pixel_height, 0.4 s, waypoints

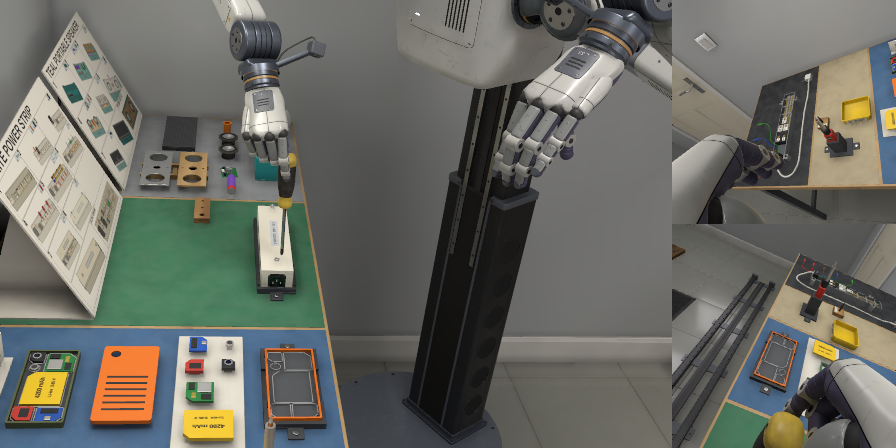R -26 609 1257, 27 96 2, 3 1 -100, 14, tips 16 27 124, 16 68 125, 6 45 63, -10 43 56, -22 41 51. L 273 380 865, 0 100 0, 78 0 62, 96, tips 15 12 123, 21 -106 124, 4 -106 125, -13 -107 122, -28 -104 102. Base. Camera 846, 5 49 87, 100 -10 0

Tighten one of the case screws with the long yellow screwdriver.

R284167238500444500487t503525491i503476492m500500501r500499501l501500501 L535159466 B500501500
